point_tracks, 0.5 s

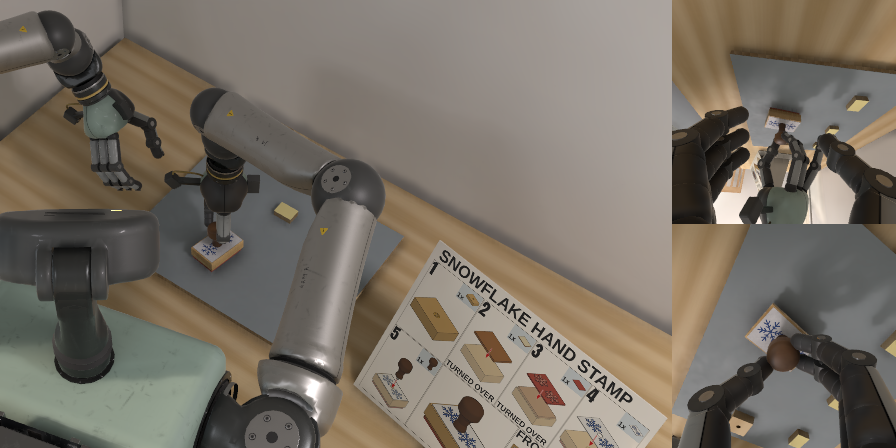R -194 6 1914, -10 62 78, -7 -79 61, 19, tips 0 -19 144, 23 15 146, 0 18 146, -23 78 145. L -331 -98 1900, 41 76 51, 49 -65 57, 68, tips 0 44 145, 23 -42 147, 0 -42 146, -23 -42 147. Base. Camera 1603, 10 -62 -78
0: (223.3, 180.9, 1.820)
1: (221.6, 235.5, 1.902)
2: (221.4, 217.4, 1.926)
3: (0.000, -0.019, 0.144)
4: (0.023, 0.015, 0.146)
5: (0.000, 0.018, 0.146)
6: (-0.023, 0.078, 0.145)
10: (103.6, 107.9, 1.839)
11: (155.0, 149.1, 1.926)
12: (124.3, 181.6, 1.875)
13: (0.000, 0.044, 0.145)
14: (0.023, -0.042, 0.147)
15: (0.000, -0.042, 0.146)
16: (-0.023, -0.042, 0.147)
base: (0.000, 0.000, 0.000)

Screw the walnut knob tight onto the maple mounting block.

0: (221.5, 182.9, 1.823)
1: (218.6, 233.9, 1.909)
2: (221.1, 222.8, 1.924)
3: (0.000, -0.003, 0.138)
4: (0.023, 0.005, 0.142)
5: (0.000, 0.004, 0.141)
6: (-0.023, 0.079, 0.145)
10: (103.6, 107.8, 1.839)
11: (154.9, 149.0, 1.926)
12: (124.3, 181.3, 1.876)
14: (0.023, -0.042, 0.146)
16: (-0.023, -0.042, 0.146)
